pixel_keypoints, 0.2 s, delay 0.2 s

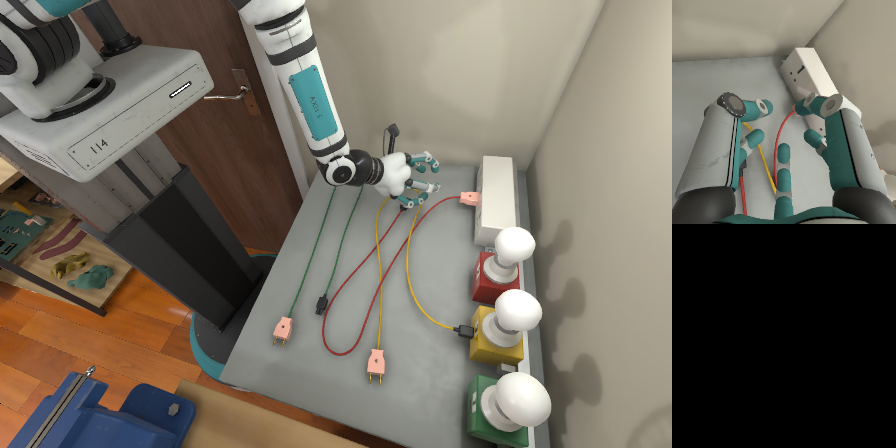R 219 -106 737, 87 7 48, 17 88 -43, 54, tips 0 -35 147, 33 -11 146, 20 29 146, -21 28 146, -33 -10 147. Camera 633, -15 -61 -78

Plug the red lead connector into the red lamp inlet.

R543440478566424508582457511t500500500i500500500m500500500r500500500l500500500
